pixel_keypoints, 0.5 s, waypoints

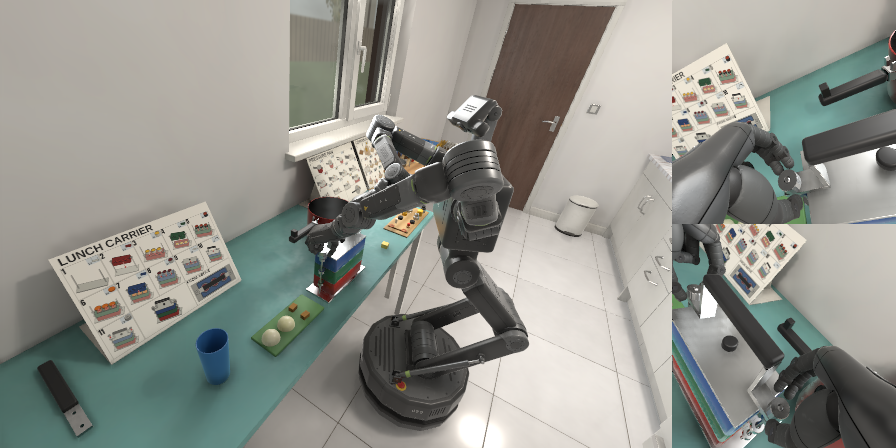R 83 0 1126, -14 92 37, -98 -17 4, 30, tips 15 24 124, 24 69 125, 7 69 125, -10 39 65, -21 39 59. L -41 87 968, -5 75 66, 92 29 -25, 29, tips 15 -25 124, 24 -69 125, 6 -69 125, -10 -41 62, -21 -39 58. Base. Camera 764, 9 -85 -51

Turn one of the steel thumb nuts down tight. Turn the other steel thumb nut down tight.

R525452501528499505515499494t501499500i500500500r500500501l500500500 L489497500494541506479538494t500500500i500500500m500500500r500500503l500500502 B500500500
